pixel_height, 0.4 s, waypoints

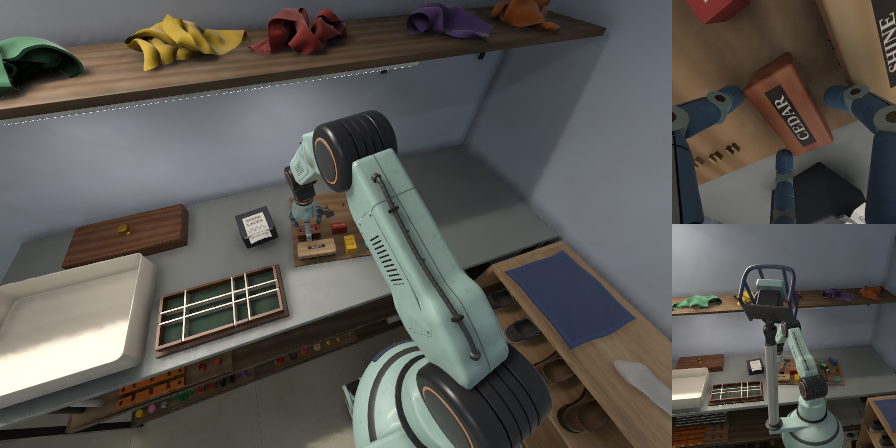R -103 717 529, -1 100 0, -77 0 -64, 76, tips 0 -46 146, 40 23 147, -39 23 146. Base. Head -19 53. Camera 765, 0 80 61, 100 0 0

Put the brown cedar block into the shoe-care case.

R307226048500500500489t500506500i496497500m504497500 B500500500
